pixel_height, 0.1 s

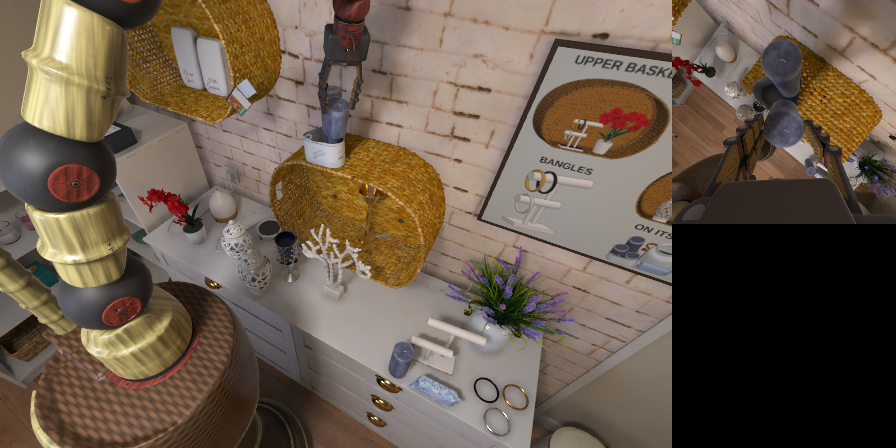R 7 350 799, -10 97 23, 98 6 19, 63. Base. Camera 1113, 0 70 71, 100 0 0

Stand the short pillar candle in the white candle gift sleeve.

R337101762500500500494 B500500500
